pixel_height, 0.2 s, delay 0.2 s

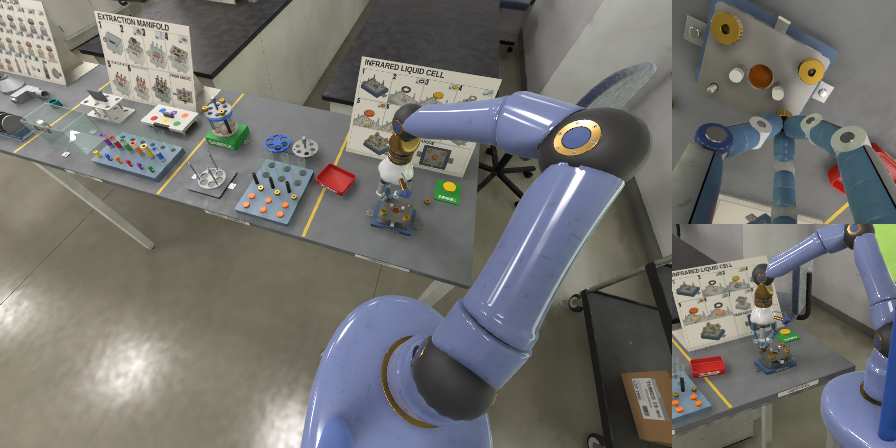R 155 624 490, -2 100 0, -93 -1 38, 4, tips 0 -10 147, 6 5 146, -9 6 147. Base. Camera 703, 0 85 53, 100 0 0

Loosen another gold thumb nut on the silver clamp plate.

R387195075501388500508t500500500i513499504m501500500 B500500500
